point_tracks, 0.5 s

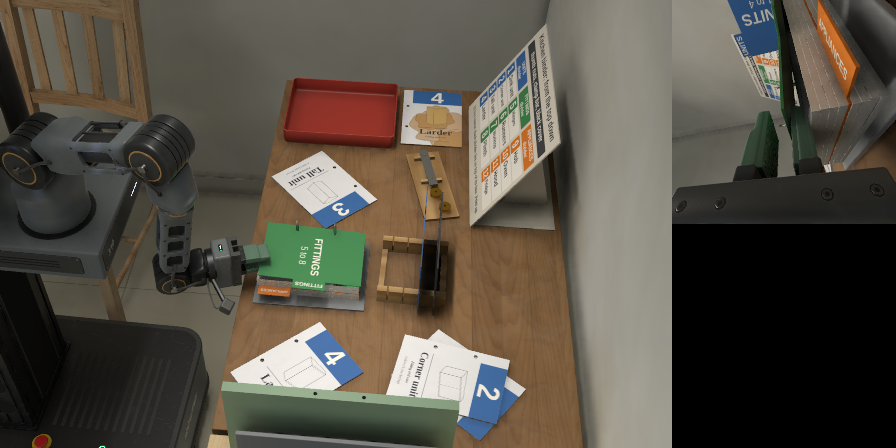R -150 67 1855, 96 -15 21, -5 68 73, 16. Base. Camera 1464, 0 -69 -73
0: (204.0, 265.3, 1.830)
1: (262.1, 250.0, 1.842)
2: (262.2, 261.4, 1.868)
base: (0.000, 0.000, 0.000)

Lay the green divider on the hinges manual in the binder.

0: (189.2, 264.2, 1.833)
1: (247.2, 248.9, 1.845)
2: (247.5, 260.4, 1.872)
